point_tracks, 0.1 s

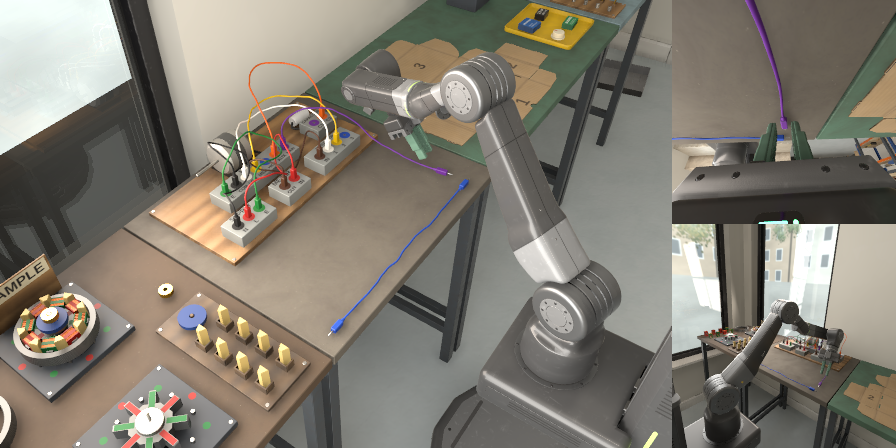R 212 -176 1538, 51 77 38, 50 -63 60, 19. Base. Camera 1839, -3 -71 -71
0: (399.5, 107.9, 1.493)
1: (419.8, 154.4, 1.527)
2: (426.5, 145.3, 1.550)
base: (0.000, 0.000, 0.000)

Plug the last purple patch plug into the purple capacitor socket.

0: (399.7, 109.6, 1.494)
1: (421.2, 155.7, 1.526)
2: (427.8, 146.6, 1.549)
